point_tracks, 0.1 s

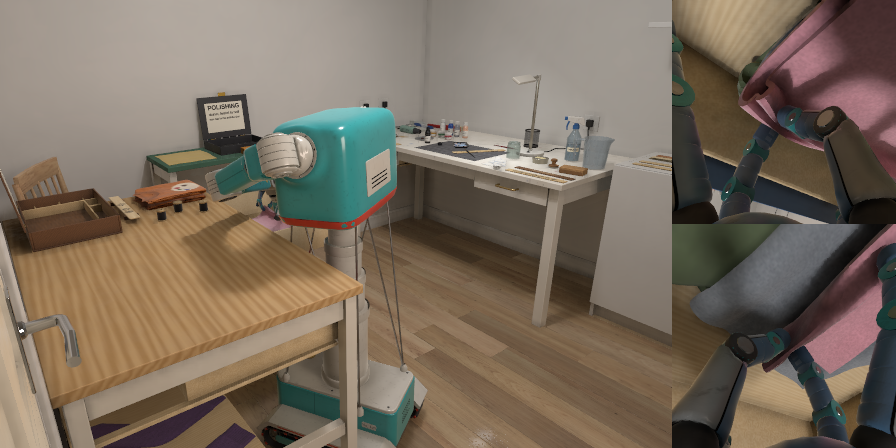R -291 -67 2106, -12 98 18, -79 2 -61, 3, tips 0 -3 123, 78 0 121, 0 13 123, -77 0 121. L -164 -16 1942, 37 65 66, -72 65 -24, 4, tips 0 3 122, 85 0 117, 0 -14 124, -78 0 121. Base. Camera 1383, -2 -94 -35
0: (268.5, 178.8, 2.085)
1: (268.2, 207.2, 2.113)
2: (263.5, 207.2, 2.099)
3: (0.000, -0.003, 0.123)
4: (0.078, 0.000, 0.121)
5: (0.000, 0.013, 0.123)
6: (-0.077, 0.000, 0.121)
10: (279.0, 197.5, 1.863)
11: (290.4, 220.8, 1.939)
12: (295.0, 216.7, 1.945)
13: (0.000, 0.003, 0.122)
14: (0.085, 0.000, 0.117)
15: (0.000, -0.014, 0.124)
16: (-0.078, 0.000, 0.121)
base: (0.000, 0.000, 0.000)

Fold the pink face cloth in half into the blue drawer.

0: (269.5, 178.2, 2.088)
1: (272.3, 206.1, 2.126)
2: (264.9, 206.7, 2.105)
3: (0.000, -0.016, 0.123)
4: (0.092, 0.000, 0.112)
5: (0.000, 0.017, 0.123)
6: (-0.092, 0.000, 0.112)
10: (281.4, 196.6, 1.867)
11: (293.1, 219.9, 1.944)
12: (299.7, 213.5, 1.951)
13: (0.000, 0.017, 0.123)
14: (0.093, 0.000, 0.112)
15: (0.000, -0.016, 0.123)
16: (-0.092, 0.000, 0.112)
base: (0.000, 0.000, -0.001)
